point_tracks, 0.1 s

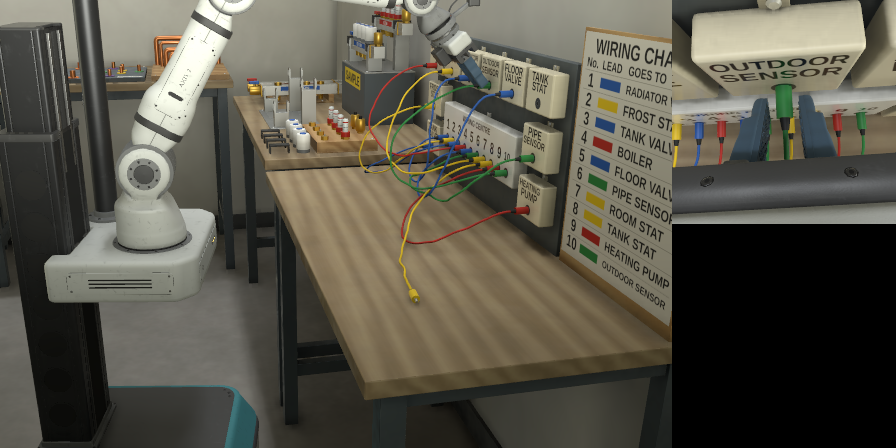R 305 -308 1556, 62 68 39, 23 33 -92, 23. Base. Camera 526, 0 -94 -33
0: (445.9, 35.4, 1.509)
1: (473.3, 77.6, 1.576)
2: (481.5, 80.5, 1.536)
base: (0.000, 0.000, 0.000)

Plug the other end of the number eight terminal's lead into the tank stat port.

0: (436.2, 23.9, 1.492)
1: (465.1, 67.2, 1.557)
2: (472.5, 69.9, 1.517)
